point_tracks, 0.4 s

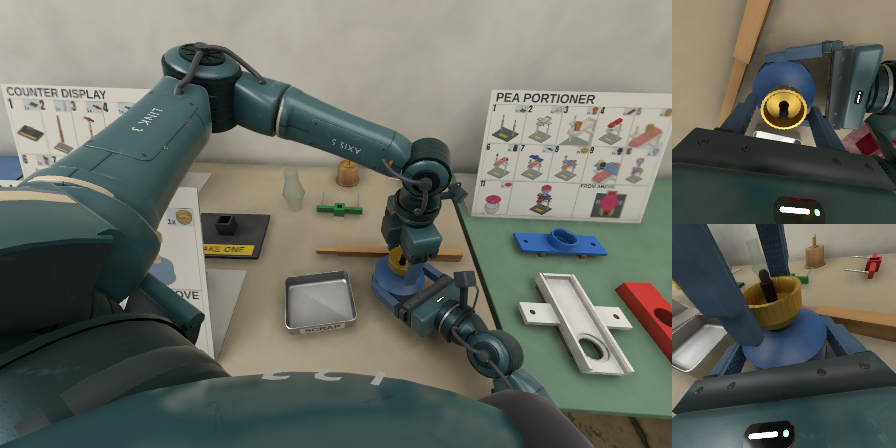R 123 103 569, -53 -42 74, 84 -39 38, 96. L 122 70 527, 1 70 72, 22 70 -68, 72. Base. Head 32 46. Camera 514, 0 -70 -72
0: (444.7, 312.9, 0.481)
1: (373.4, 288.0, 0.547)
2: (416.9, 261.3, 0.592)
10: (412.7, 213.9, 0.441)
11: (410.2, 280.8, 0.496)
12: (391.8, 242.0, 0.558)
base: (0.000, 0.000, 0.000)
head: (0.564, 0.797)

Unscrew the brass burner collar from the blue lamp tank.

0: (444.7, 312.8, 0.481)
1: (375.9, 286.4, 0.550)
2: (414.9, 262.5, 0.589)
10: (414.8, 211.6, 0.440)
11: (408.9, 272.4, 0.504)
12: (395.9, 245.6, 0.548)
head: (0.562, 0.796)
